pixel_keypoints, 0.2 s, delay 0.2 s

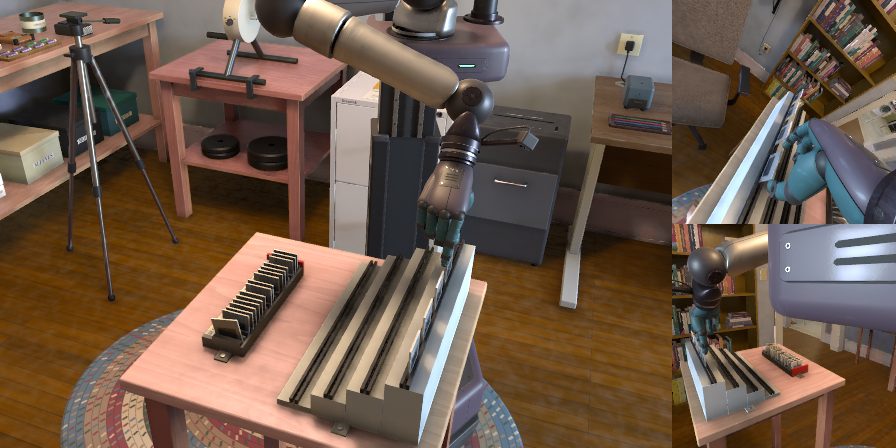R 186 39 1039, -2 86 51, -35 47 -81, 34, tips 15 13 124, 15 81 126, 6 44 74, -9 40 66, -21 39 60. Base. Camera 720, 2 -86 -51

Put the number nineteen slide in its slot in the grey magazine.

R620449508615535504609556510t500505500i500495499m500500500r500499499l500500499
